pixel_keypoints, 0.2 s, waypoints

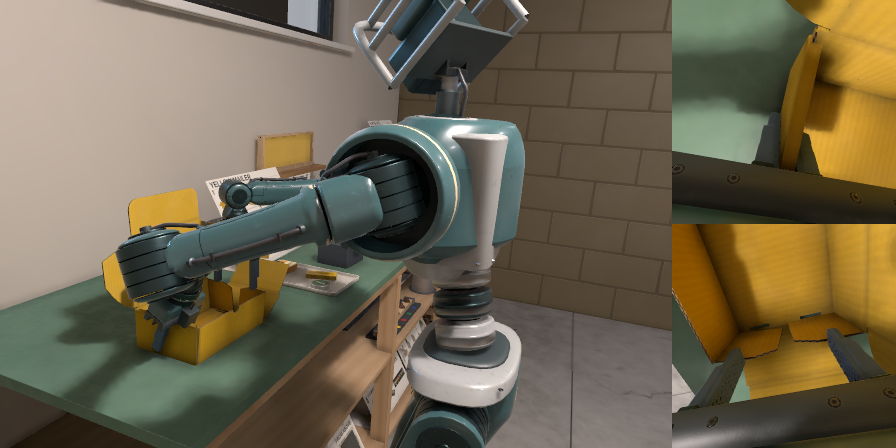R -238 133 1233, -4 97 25, -90 -14 41, 91. L -353 240 1055, -42 82 38, 42 -19 89, 10. Base. Camera 526, 5 -97 -24

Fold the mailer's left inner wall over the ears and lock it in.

R398511501420591500378577502 L345619505331683502323691508 B500500500
